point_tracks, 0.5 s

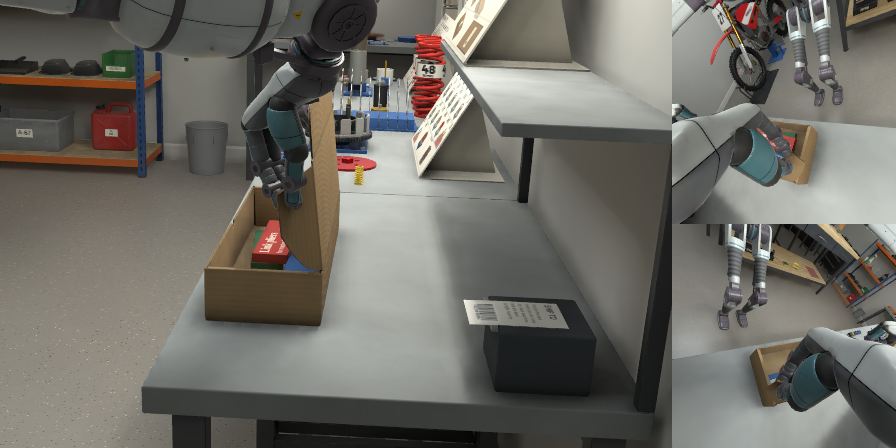R -61 -37 1126, 15 96 22, -61 -9 79, 0, tips 21 49 152, 29 65 153, 6 68 153. L -33 -177 1578, 16 93 33, 74 -33 59, 0, tips 23 -49 152, 32 -66 153, 2 -65 154. Base. Camera 1221, 4 -96 -29
0: (271.0, 98.3, 1.099)
1: (291.1, 194.0, 1.118)
2: (282.0, 193.0, 1.134)
3: (0.021, 0.049, 0.152)
4: (0.029, 0.065, 0.153)
5: (0.006, 0.068, 0.153)
10: (304.7, 54.3, 1.539)
11: (320.4, 120.5, 1.584)
12: (311.8, 123.6, 1.573)
13: (0.023, -0.049, 0.152)
14: (0.032, -0.066, 0.153)
15: (0.002, -0.065, 0.154)
base: (0.000, 0.000, 0.000)

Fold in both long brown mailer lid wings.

0: (264.2, 96.7, 1.118)
1: (281.5, 191.7, 1.131)
2: (278.2, 190.0, 1.150)
3: (0.026, 0.081, 0.136)
4: (0.029, 0.044, 0.143)
5: (0.007, 0.058, 0.148)
10: (296.7, 56.1, 1.522)
11: (311.7, 122.1, 1.574)
12: (306.5, 125.6, 1.558)
13: (0.026, -0.082, 0.136)
14: (0.029, -0.048, 0.145)
15: (0.007, -0.050, 0.146)
